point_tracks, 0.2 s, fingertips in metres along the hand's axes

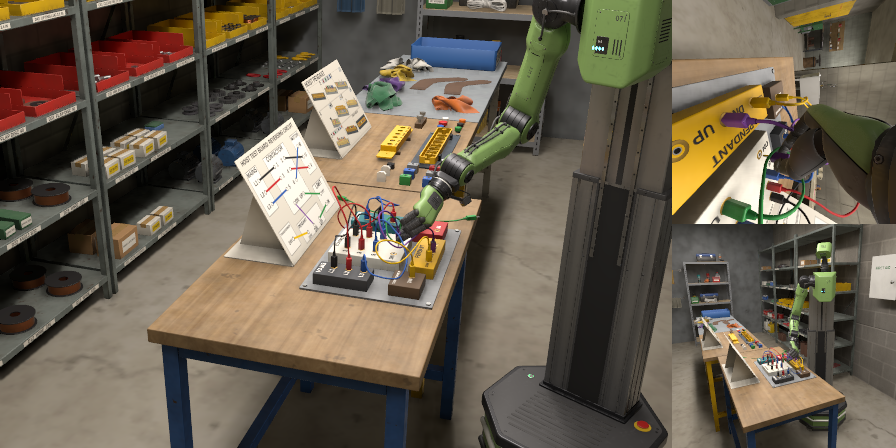R 162 28 1938, -74 59 34, -11 39 -91, 1, tips 15 35 124, 16 58 125, 7 45 62, -10 43 55. Base. Camera 1676, 1 -92 -40
0: (437.4, 205.8, 1.897)
1: (400.0, 232.6, 1.947)
2: (399.7, 236.1, 1.928)
3 thumb: (0.015, 0.035, 0.124)
4 index: (0.016, 0.058, 0.125)
5 middle: (0.007, 0.045, 0.062)
6 ring: (-0.010, 0.043, 0.055)
base: (0.000, 0.000, 0.000)

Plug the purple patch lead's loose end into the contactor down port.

0: (437.4, 206.7, 1.899)
1: (399.7, 233.4, 1.947)
2: (399.5, 236.6, 1.929)
3 thumb: (0.016, 0.047, 0.121)
4 index: (0.018, 0.047, 0.121)
5 middle: (0.006, 0.045, 0.062)
6 ring: (-0.010, 0.042, 0.056)
